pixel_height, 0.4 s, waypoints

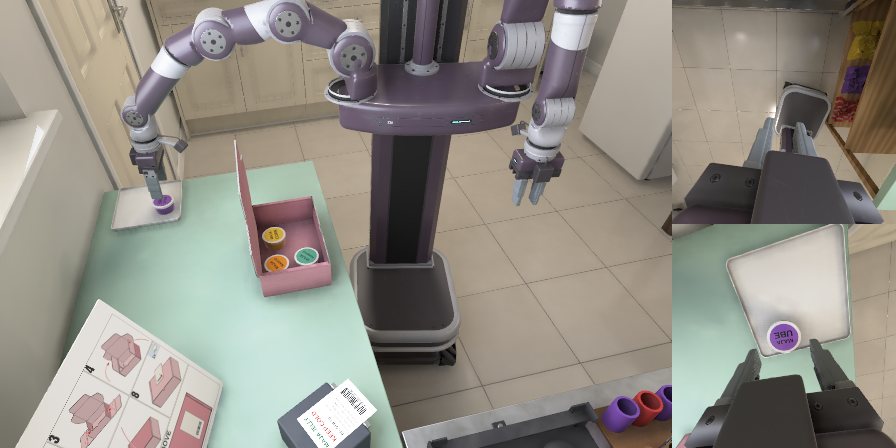R -507 742 970, -7 100 -1, -14 0 99, 71. L 416 678 802, 0 100 -1, -100 0 -6, 30. Base. Camera 833, -2 68 73, 100 3 0

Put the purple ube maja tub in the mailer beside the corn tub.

R162200035 L524197155 B500500500
